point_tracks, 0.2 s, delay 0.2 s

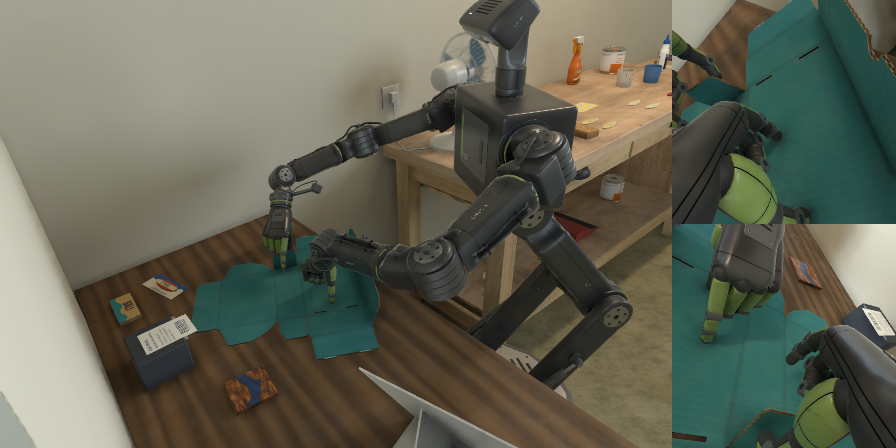R -135 92 1324, 8 92 38, -12 39 -91, 49, tips 15 5 121, 15 95 123, 6 44 74, -10 40 66, -21 39 60. L -25 173 1252, 10 87 48, 37 42 -83, 49, tips 12 -6 125, 14 -96 126, 6 -44 72, -10 -40 64, -21 -40 57. Base. Camera 778, -10 -87 -49
0: (281.0, 216.0, 1.278)
1: (289.1, 250.5, 1.355)
2: (283.7, 261.7, 1.293)
3: (0.015, 0.005, 0.121)
4: (0.015, 0.095, 0.123)
5: (0.006, 0.044, 0.074)
6: (-0.010, 0.040, 0.066)
7: (-0.021, 0.039, 0.060)
10: (320.6, 250.1, 1.194)
11: (330.3, 295.8, 1.223)
12: (321.2, 281.9, 1.280)
13: (0.012, -0.006, 0.125)
14: (0.014, -0.096, 0.126)
15: (0.006, -0.044, 0.072)
16: (-0.010, -0.040, 0.064)
17: (-0.021, -0.040, 0.057)
base: (0.000, 0.000, 0.000)

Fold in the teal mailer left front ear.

0: (303.1, 204.4, 1.262)
1: (311.4, 236.8, 1.353)
2: (305.4, 252.2, 1.274)
3: (0.015, -0.011, 0.124)
4: (0.015, 0.103, 0.124)
5: (0.006, 0.044, 0.075)
6: (-0.010, 0.040, 0.067)
10: (325.2, 233.3, 1.153)
11: (335.8, 280.9, 1.181)
12: (326.4, 268.2, 1.237)
13: (0.015, -0.001, 0.124)
14: (0.015, -0.092, 0.125)
15: (0.006, -0.043, 0.074)
16: (-0.010, -0.041, 0.066)
17: (-0.021, -0.039, 0.059)
base: (0.000, 0.000, -0.001)
